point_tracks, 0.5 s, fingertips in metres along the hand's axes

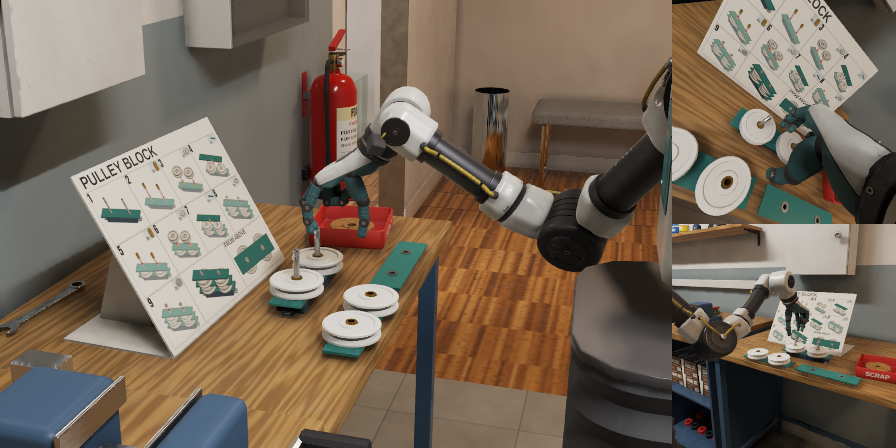R 2 5 1524, -1 94 34, -95 -11 28, 70, tips 15 5 125, 24 90 126, 6 90 125, -10 40 66, -21 39 59. Base. Camera 1485, 0 -95 -33
0: (336.7, 155.4, 1.483)
1: (362.6, 229.1, 1.511)
2: (310.3, 223.2, 1.536)
3 thumb: (0.015, 0.005, 0.125)
4 index: (0.024, 0.090, 0.126)
5 middle: (0.006, 0.090, 0.125)
6 ring: (-0.010, 0.040, 0.066)
7 little: (-0.021, 0.039, 0.059)
base: (0.000, 0.000, 0.000)

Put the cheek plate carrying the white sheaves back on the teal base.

0: (359.4, 195.4, 1.405)
1: (386.1, 272.3, 1.433)
2: (331.8, 265.8, 1.457)
4 index: (0.024, 0.088, 0.126)
5 middle: (0.006, 0.088, 0.125)
6 ring: (-0.010, 0.040, 0.067)
7 little: (-0.021, 0.040, 0.059)
